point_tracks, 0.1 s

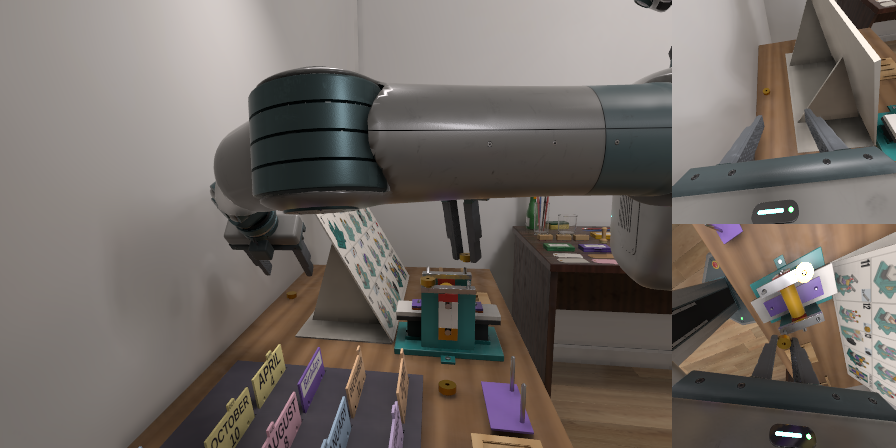R 245 55 801, 22 91 35, -70 -10 70, 25. L -96 89 856, 18 52 83, 98 0 -21, 76. Camera 363, -3 -98 -17
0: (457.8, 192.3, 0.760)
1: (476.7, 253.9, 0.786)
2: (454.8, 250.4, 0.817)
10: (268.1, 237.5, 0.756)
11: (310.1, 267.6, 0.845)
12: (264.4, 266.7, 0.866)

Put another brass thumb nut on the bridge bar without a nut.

0: (457.2, 195.7, 0.757)
1: (469.0, 256.4, 0.792)
2: (458.9, 254.9, 0.806)
10: (273.7, 244.6, 0.804)
11: (309.5, 269.3, 0.902)
12: (265.4, 269.1, 0.915)
